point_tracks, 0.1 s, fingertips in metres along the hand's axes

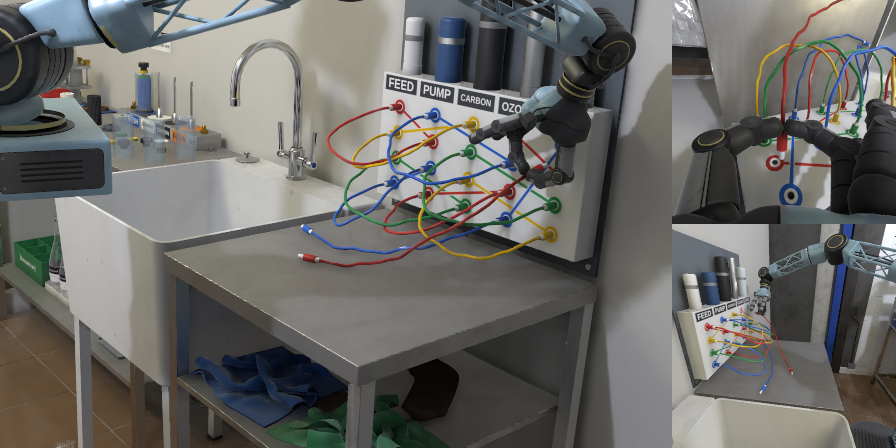R 339 -89 1558, -30 72 62, -56 -66 50, 0, tips 0 -14 158, 30 111 168, 0 9 160, -30 110 168. Base. Camera 1436, 5 -95 -30
0: (555.8, 119.4, 1.484)
1: (528.9, 176.8, 1.553)
2: (521.4, 169.6, 1.563)
3 thumb: (0.000, -0.014, 0.158)
4 index: (0.030, 0.111, 0.168)
5 middle: (0.000, 0.009, 0.160)
6 ring: (-0.030, 0.110, 0.168)
base: (0.000, 0.000, 0.000)

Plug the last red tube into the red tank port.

0: (562.4, 126.4, 1.503)
1: (536.1, 182.5, 1.574)
2: (528.6, 175.4, 1.584)
3 thumb: (0.000, -0.003, 0.151)
4 index: (0.030, 0.110, 0.169)
5 middle: (0.000, -0.009, 0.148)
6 ring: (-0.030, 0.109, 0.168)
